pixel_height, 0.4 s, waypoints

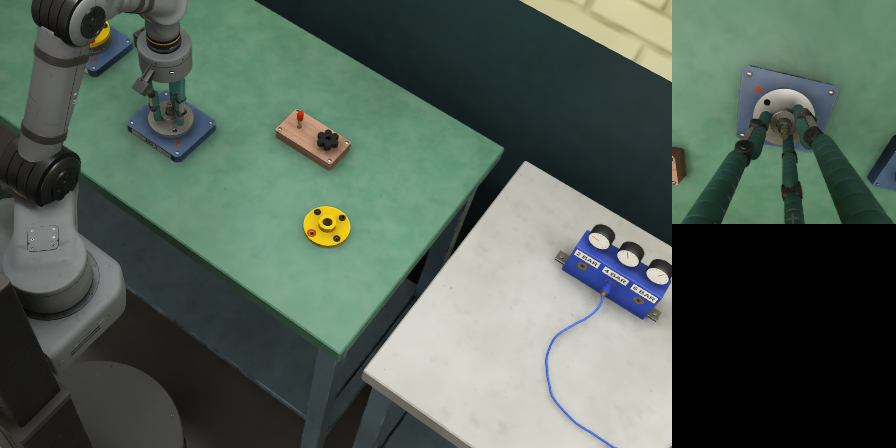R -213 1347 1140, -1 100 0, -94 -1 -33, 38. Base. Camera 1401, 8 83 55, 100 -9 0

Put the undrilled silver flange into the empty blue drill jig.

R170113048500500500464 B500500500
